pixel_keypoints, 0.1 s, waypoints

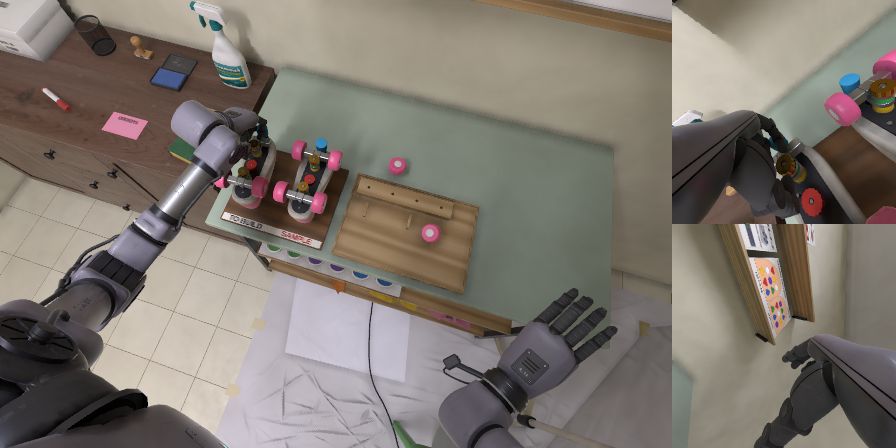R 369 165 547, 82 -18 54, 18 -82 -54, 96, tips 15 -12 123, 26 105 124, 5 106 125, -16 106 122, -40 102 103. L -209 -200 839, 1 37 93, -35 87 -34, 18, tips 15 -24 109, 23 -69 110, 5 -43 73, -11 -40 65, -27 -38 59. Base. Head 33 69. Camera 869, 0 -36 -93

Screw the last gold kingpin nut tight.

R683688500702678500740611500t500500500i500500500m500500500r500500500 L404334501417389502418374500t500499500i500500500m500500500r500500499l500500500 B500500500 E499500
